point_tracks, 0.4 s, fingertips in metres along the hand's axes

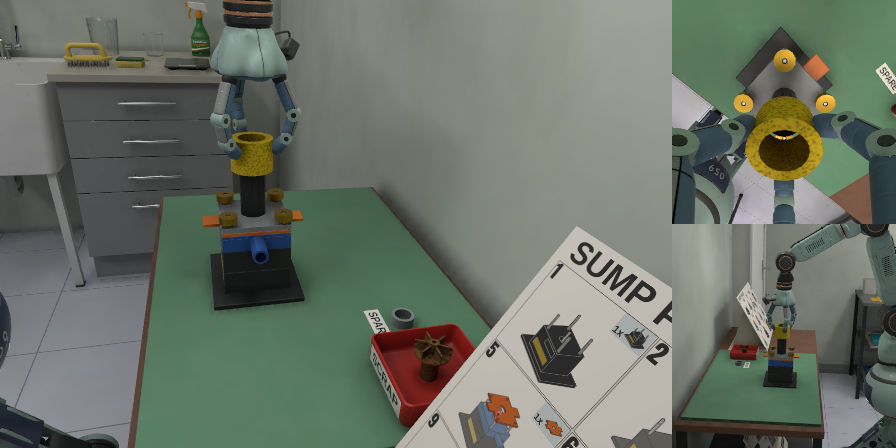R -116 -111 663, -6 89 45, 50 42 -76, 50, tips 0 -33 146, 29 16 146, -29 17 146. Base. Camera 435, 6 -89 -45
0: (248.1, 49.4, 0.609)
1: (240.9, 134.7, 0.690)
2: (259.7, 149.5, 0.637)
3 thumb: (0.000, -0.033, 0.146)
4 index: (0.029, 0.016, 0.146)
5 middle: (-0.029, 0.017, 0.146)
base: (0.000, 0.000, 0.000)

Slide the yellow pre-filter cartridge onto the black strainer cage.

0: (248.2, 54.7, 0.612)
1: (243.0, 140.4, 0.687)
2: (257.9, 152.4, 0.645)
3 thumb: (0.000, -0.022, 0.144)
4 index: (0.016, 0.008, 0.141)
5 middle: (-0.015, 0.008, 0.141)
